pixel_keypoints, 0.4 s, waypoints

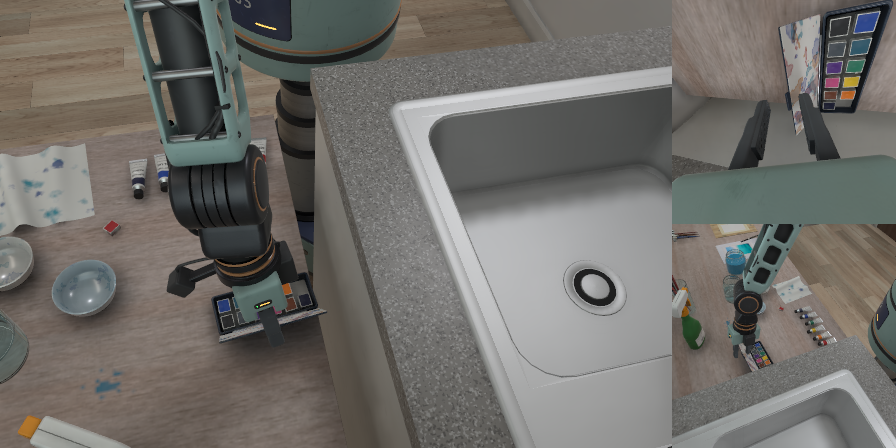R -76 128 675, 13 70 70, -34 -63 70, 32. Camera 707, 4 -56 -83

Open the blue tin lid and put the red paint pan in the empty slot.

R313467580352574593335539574
